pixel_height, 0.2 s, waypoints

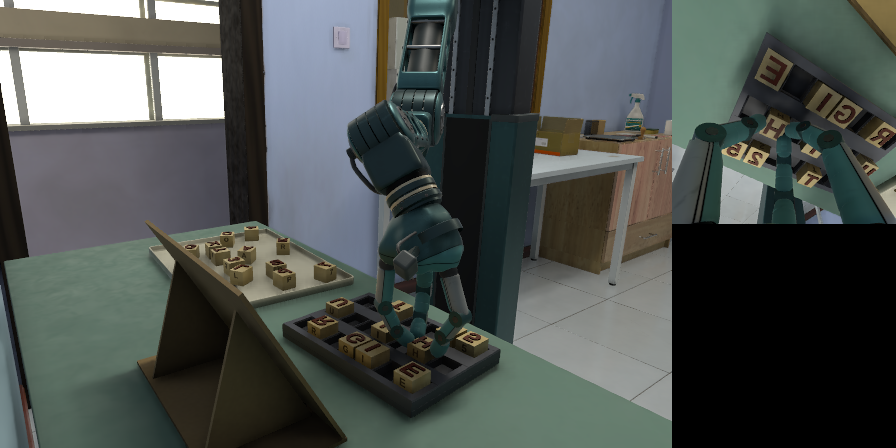R 99 289 550, 0 100 1, -65 -1 76, 18, tips 0 -33 153, 9 5 153, -8 5 152. Base. Camera 332, 0 27 96, 100 -1 0

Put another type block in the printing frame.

R415334041500500500518t500485500i506503500m494504500 B500500500
